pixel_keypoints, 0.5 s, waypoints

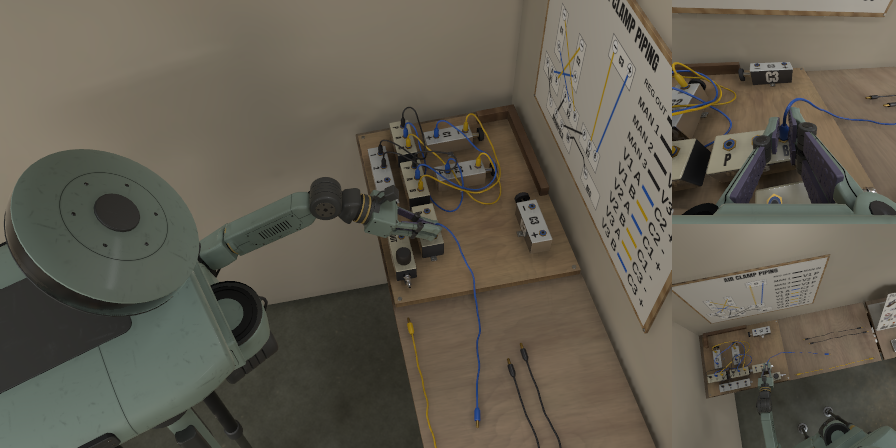R 207 8 1505, 93 25 26, -4 78 -62, 11. Base. Camera 1326, -12 -59 -80

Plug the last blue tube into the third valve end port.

R544483500593500499594510504 B500500500
